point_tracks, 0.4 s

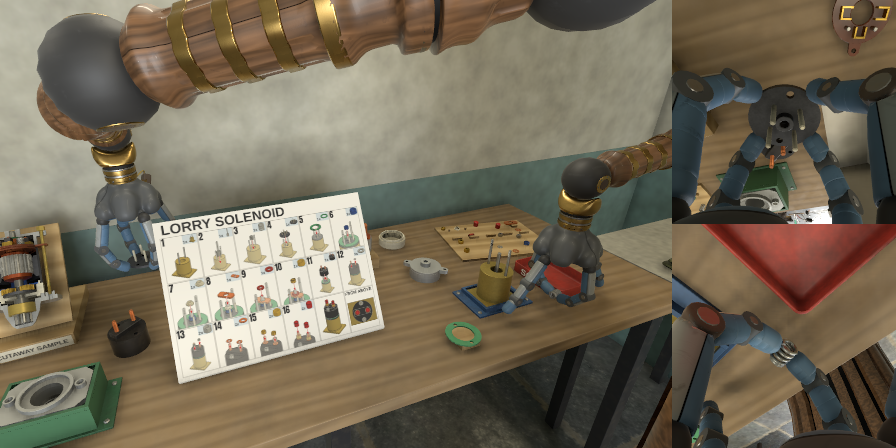R 496 166 871, 3 90 43, 34 39 -85, 14, tips 0 -16 163, 132 0 168, 0 17 163, -132 0 169. L -433 71 864, 3 90 43, 65 -35 68, 65, tips 0 42 178, 41 0 178, 0 -42 179, -43 0 179. Base. Camera 569, -3 -90 -43
0: (565.6, 249.8, 0.819)
1: (547.4, 291.8, 0.885)
2: (559.8, 300.1, 0.856)
3: (0.000, -0.016, 0.163)
4: (0.132, 0.000, 0.168)
5: (0.000, 0.017, 0.163)
6: (-0.132, 0.000, 0.169)
10: (129.1, 205.6, 0.812)
11: (161.0, 247.3, 0.892)
12: (123.9, 262.5, 0.835)
13: (0.000, 0.042, 0.178)
14: (0.041, 0.000, 0.178)
15: (0.000, -0.042, 0.179)
16: (-0.043, 0.000, 0.179)
base: (0.000, 0.000, 0.000)

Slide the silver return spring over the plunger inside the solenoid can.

0: (566.3, 245.7, 0.816)
1: (550.6, 289.9, 0.876)
2: (557.9, 294.7, 0.859)
3: (0.000, -0.015, 0.161)
5: (0.000, 0.014, 0.161)
6: (-0.138, 0.000, 0.164)
10: (129.0, 205.3, 0.811)
11: (157.9, 248.3, 0.887)
12: (127.2, 260.8, 0.839)
13: (0.000, 0.027, 0.173)
14: (0.021, 0.001, 0.171)
15: (-0.002, -0.019, 0.170)
16: (-0.020, 0.000, 0.169)
